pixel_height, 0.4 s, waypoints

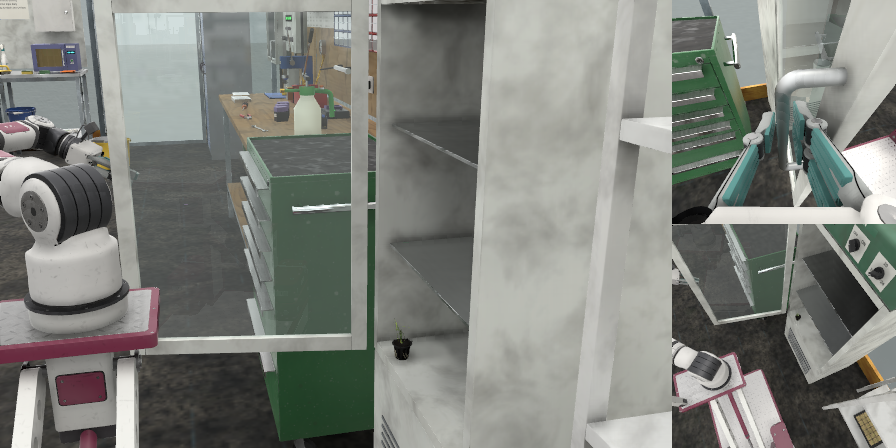R -517 374 1659, 90 43 -7, -8 -1 -100, 20. Camera 814, 0 29 96, 100 1 0

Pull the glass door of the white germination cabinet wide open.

R128174440499499501505
